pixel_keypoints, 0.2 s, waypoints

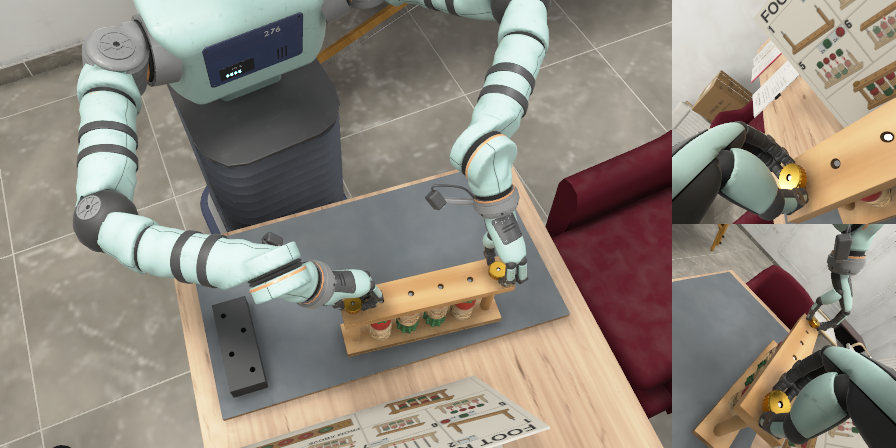R 25 119 985, 6 50 86, 98 -21 6, 21, tips 14 23 104, 17 56 105, 3 56 105. L 251 70 1001, 5 51 86, -50 -73 46, 21, tips 13 -23 104, 18 -58 105, 4 -56 105. Camera 1077, -5 -50 -86

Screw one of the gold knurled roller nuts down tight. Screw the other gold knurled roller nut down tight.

R512563499507617500523613499t503535483i499476489m501486494 L674508499655556496665575503t502477491i499517494m500509496
